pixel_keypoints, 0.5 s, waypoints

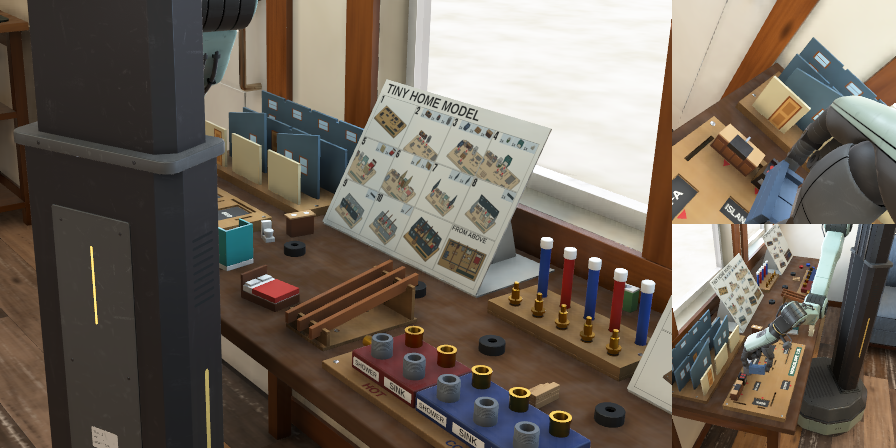R -378 -185 2193, -1 94 35, 73 -23 64, 35, tips 20 19 149, 20 93 150, 8 54 76, -14 52 67. Base. Camera 721, 2 -93 -36

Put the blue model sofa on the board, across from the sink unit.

R285299522280385525297381519t501511499i501490499m500499501r500500500 B500500500
